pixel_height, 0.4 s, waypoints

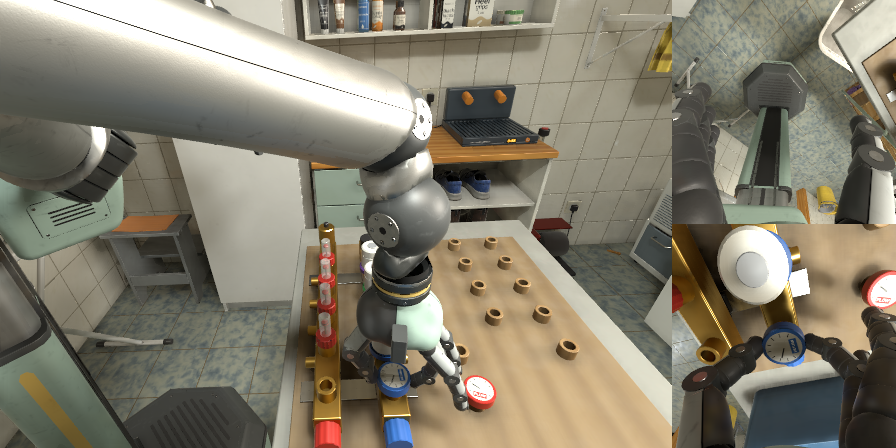R 56 388 268, 0 100 0, 99 0 -16, 34, tips 0 -27 144, 23 78 145, 0 25 145, -23 78 145. L -240 244 792, 0 100 0, 72 0 -70, 126, tips 0 76 145, 23 -74 147, 0 -74 147, -23 -74 147. Base. Camera 482, -2 52 85, 100 4 0

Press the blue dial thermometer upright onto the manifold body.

R393373096500500500505t500497500i500500500m500503500r500500500 L238141239500500500500 B500500500
